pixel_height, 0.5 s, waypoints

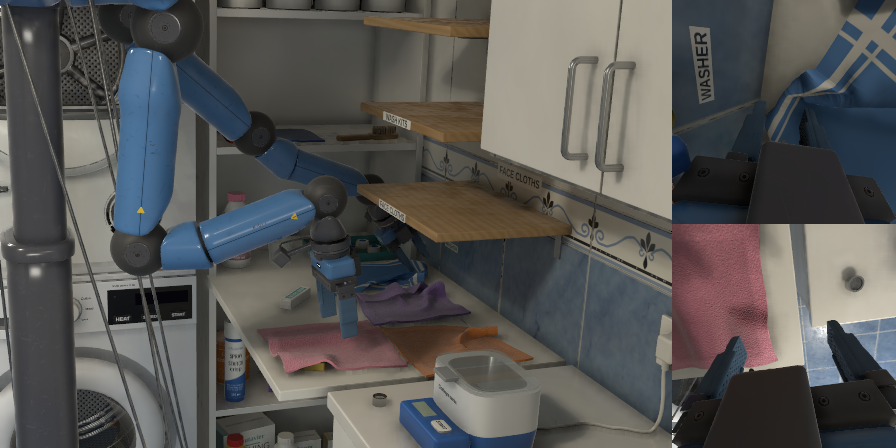R 24 564 1513, 13 99 5, 35 0 -94, 94. L 219 636 2141, 55 81 21, -76 59 -28, 40. Base. Camera 677, 1 25 97, 100 -3 0

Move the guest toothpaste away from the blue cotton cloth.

R332313112499493501496 L403242082495496508504 B500500500
